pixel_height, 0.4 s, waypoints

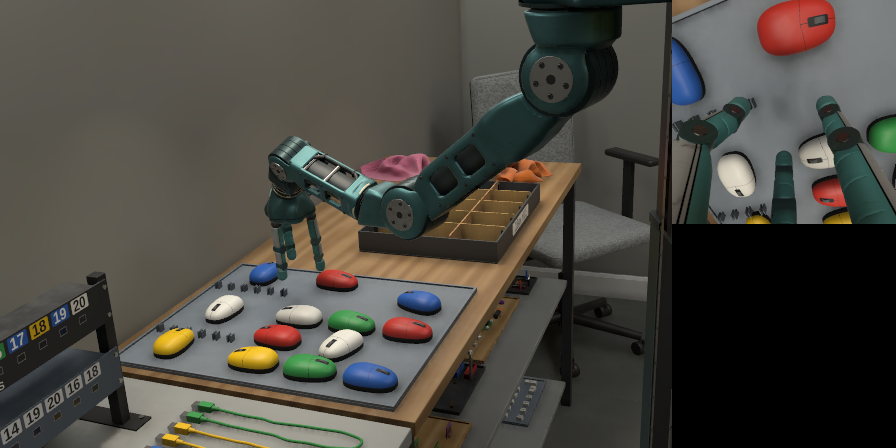R -120 604 1571, 4 99 10, 31 8 -95, 71, tips 0 -44 160, 38 22 164, -37 21 164. Base. Camera 701, -2 32 95, 100 7 0

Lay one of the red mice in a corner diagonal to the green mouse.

R293263098496515502503t500493497i500501500m500500500 B500500500
